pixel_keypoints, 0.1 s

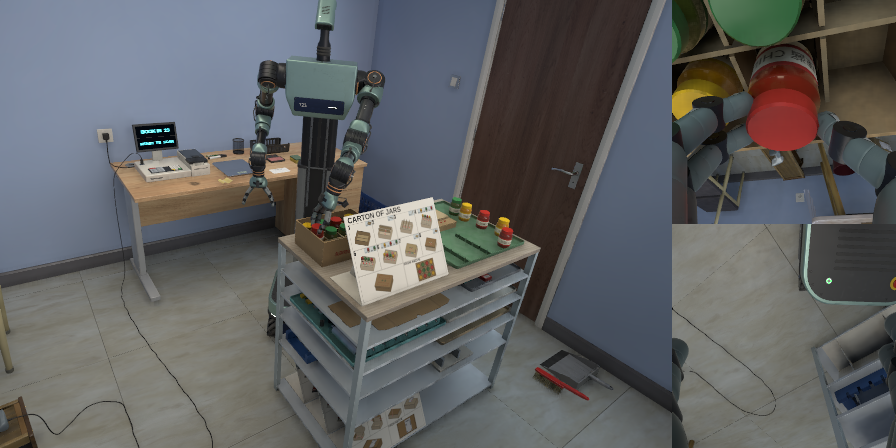R -399 -110 2273, -8 89 44, 100 5 8, 126, tips 0 -75 146, 12 74 147, -12 74 147. L -70 10 1703, -39 87 32, 33 45 -83, 39, tips 0 28 145, 12 -28 146, -12 -27 146. Base. Camera 1751, 9 -89 -45

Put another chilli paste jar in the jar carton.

R422434500i500500500m500500500 L493469506482514510479506502t500479493i500518495m500517495
